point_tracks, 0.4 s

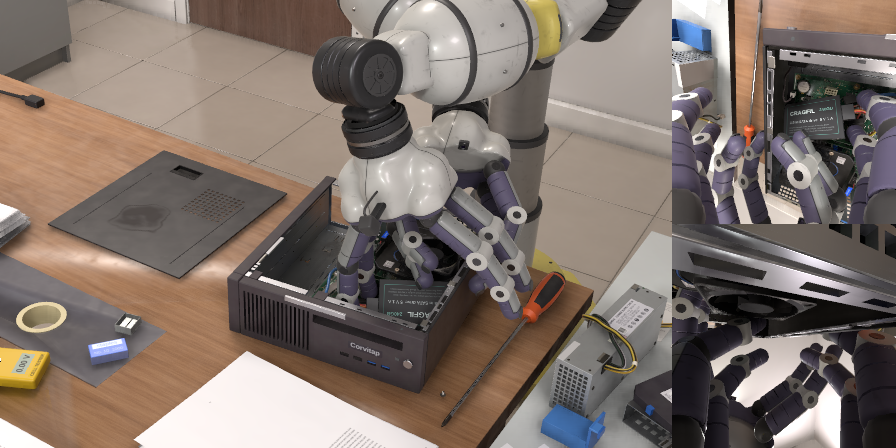R 163 60 1420, -9 89 -45, 100 9 -1, 49, tips 29 -37 235, 29 37 234, -29 38 235, -29 -38 234. L 134 96 1404, 32 83 45, -87 8 49, 202, tips 29 117 234, 29 -115 234, -29 -115 235, -29 116 235. Camera 930, 2 -84 -55
0: (456.1, 190.7, 1.474)
1: (428.0, 264.5, 1.420)
2: (478.0, 269.2, 1.420)
3: (0.029, -0.037, 0.235)
4: (0.029, 0.037, 0.234)
5: (-0.029, 0.038, 0.235)
6: (-0.029, -0.038, 0.234)
10: (408.1, 220.0, 1.351)
11: (361.8, 296.9, 1.458)
12: (511.2, 290.0, 1.350)
13: (0.029, 0.117, 0.234)
14: (0.029, -0.115, 0.234)
15: (-0.029, -0.115, 0.235)
16: (-0.029, 0.116, 0.235)

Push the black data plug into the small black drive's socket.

0: (455.6, 191.5, 1.474)
1: (427.2, 265.3, 1.421)
2: (478.1, 270.0, 1.420)
3: (0.030, -0.038, 0.235)
6: (-0.029, -0.037, 0.234)
10: (410.1, 222.4, 1.353)
11: (364.0, 299.0, 1.460)
12: (513.2, 292.2, 1.352)
13: (0.029, 0.116, 0.234)
15: (-0.029, -0.115, 0.234)
